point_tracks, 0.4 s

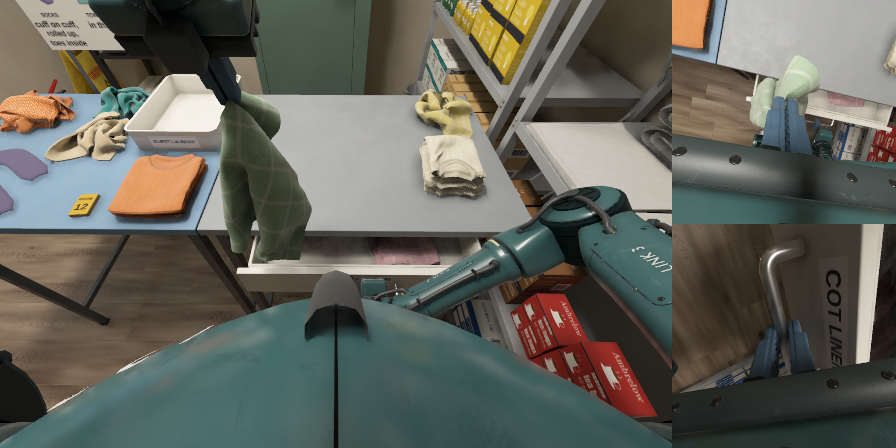R 74 175 635, 0 10 99, 0 -99 10, 12. L -126 -153 317, -1 22 98, 100 0 1, 2. Base. Head 0 53. Camera 1347, 0 -61 -79
0: (374.2, 309.4, 0.516)
1: (366.7, 305.4, 0.634)
2: (366.5, 291.4, 0.637)
10: (164.5, -21.9, 0.200)
11: (236.3, 91.1, 0.317)
12: (217.4, 91.1, 0.317)
base: (0.000, 0.000, 0.000)
head: (0.000, 0.919)

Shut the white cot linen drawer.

0: (372.6, 297.1, 0.538)
1: (365.3, 289.1, 0.658)
2: (365.2, 277.7, 0.658)
10: (164.6, -22.0, 0.200)
11: (235.6, 91.0, 0.317)
12: (218.4, 91.0, 0.317)
